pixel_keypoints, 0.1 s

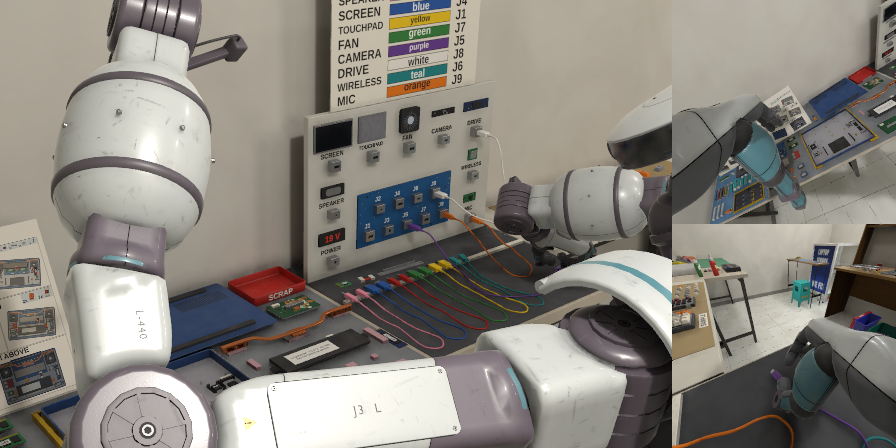R 493 91 2096, 7 60 80, 99 5 -12, 13, tips 24 35 133, 26 82 135, 9 54 93. L -246 -41 1167, -1 93 38, 63 30 -72, 119, tips 21 14 152, 30 -130 154, 6 -130 154. Base. Camera 887, 1 -93 -38

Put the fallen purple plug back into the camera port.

R730512500716560500728561500t500500500m500500500 L292305500 B500500500
